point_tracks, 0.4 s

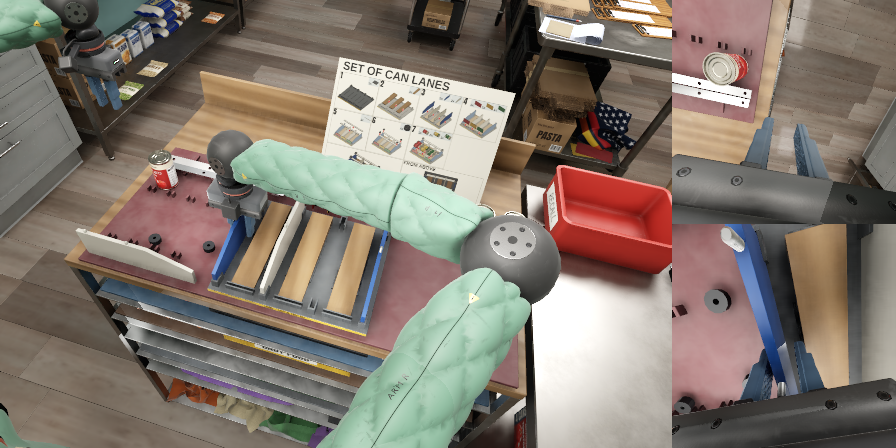R -206 10 916, -8 66 75, 96 25 -12, 26. L -512 -277 941, -7 66 75, -96 -25 13, 26. Camera 756, 7 -66 -75
0: (235.9, 188.2, 0.826)
1: (231.9, 224.9, 0.918)
2: (251.3, 230.1, 0.913)
10: (88.6, 48.9, 0.851)
11: (99.5, 98.3, 0.944)
12: (117.5, 102.5, 0.938)

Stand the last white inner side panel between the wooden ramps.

0: (232.2, 165.7, 0.782)
1: (228.4, 206.5, 0.875)
2: (248.8, 212.0, 0.869)
10: (88.3, 48.9, 0.851)
11: (99.3, 98.3, 0.944)
12: (117.3, 102.5, 0.938)
